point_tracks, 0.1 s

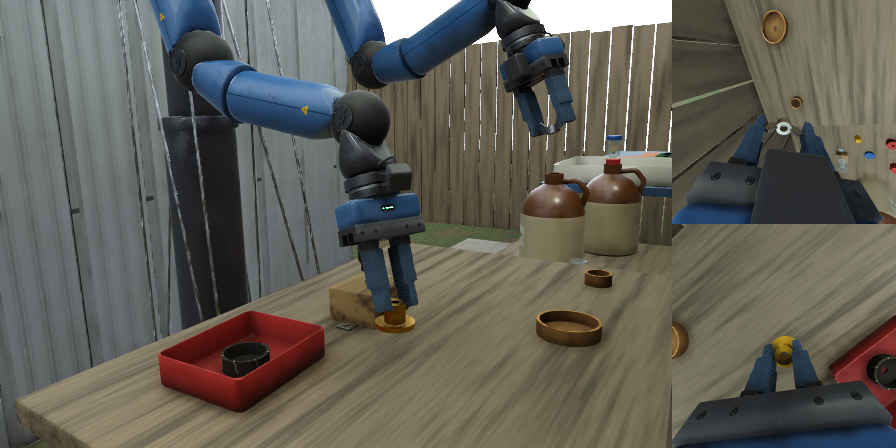R 71 91 654, 19 98 -10, -89 12 -43, 25. L 345 -163 871, 28 96 -9, -39 19 90, 51. Base. Camera 303, -4 -98 -20
0: (375.1, 201.2, 0.666)
1: (410.0, 295.0, 0.663)
2: (378.3, 301.9, 0.644)
10: (527.2, 51.5, 0.881)
11: (534.6, 128.9, 0.903)
12: (567.5, 112.9, 0.839)
base: (0.000, 0.000, 0.000)

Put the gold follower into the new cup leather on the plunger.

0: (373.3, 190.0, 0.672)
1: (406.0, 283.3, 0.668)
2: (378.8, 289.0, 0.651)
10: (526.8, 51.4, 0.882)
11: (536.3, 127.7, 0.899)
12: (564.6, 113.9, 0.844)
